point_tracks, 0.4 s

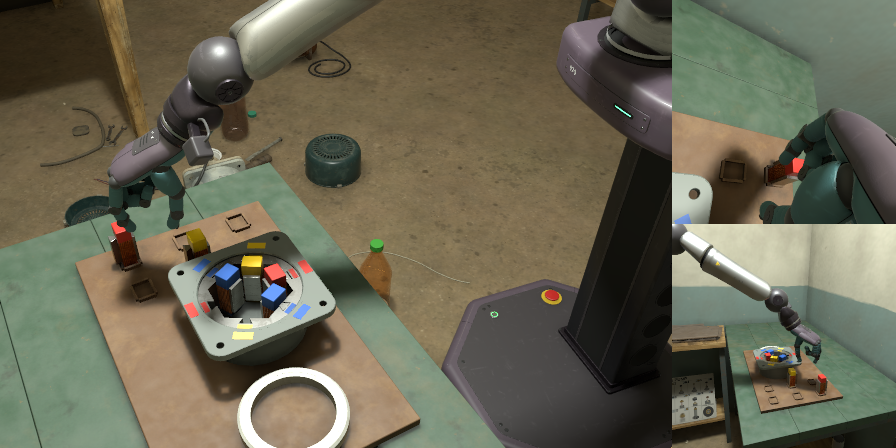R -243 -3 939, 0 75 67, -99 7 -8, 24, tips 15 20 124, 15 74 126, 6 43 74, -10 41 65, -21 39 59. Camera 736, 0 -75 -66
0: (132.6, 145.7, 0.859)
1: (166.7, 219.5, 0.941)
2: (132.7, 221.9, 0.937)
3: (0.015, 0.020, 0.124)
4: (0.015, 0.074, 0.126)
5: (0.006, 0.043, 0.074)
6: (-0.010, 0.041, 0.065)
7: (-0.021, 0.039, 0.059)

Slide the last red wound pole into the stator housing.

0: (98.2, 135.2, 0.888)
1: (133.9, 204.9, 0.974)
2: (101.2, 214.0, 0.959)
4: (0.015, 0.073, 0.126)
5: (0.006, 0.044, 0.074)
6: (-0.010, 0.040, 0.066)
